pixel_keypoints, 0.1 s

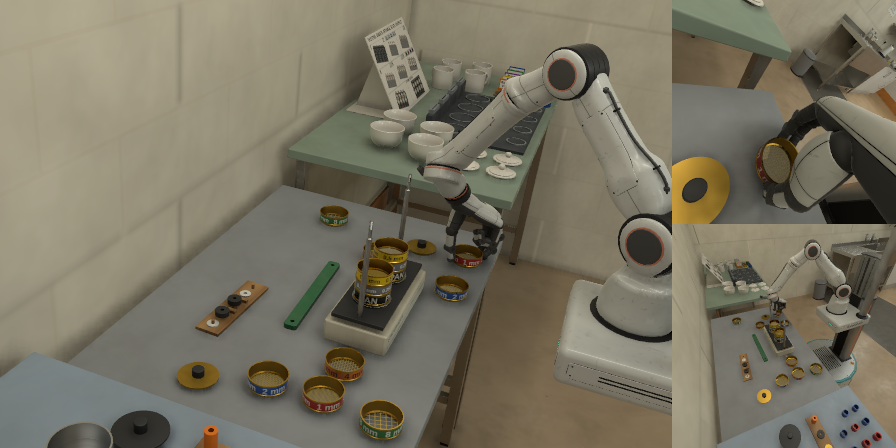R 343 74 1960, -9 89 45, 91 -10 39, 73, tips 22 19 176, 33 114 178, 9 113 178, -14 57 90, -30 56 81. Base. Camera 1688, 9 -89 -45

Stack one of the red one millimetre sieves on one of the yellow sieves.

R638479500618544502643539499t501519498i500491499m500490498r500500497l501501497
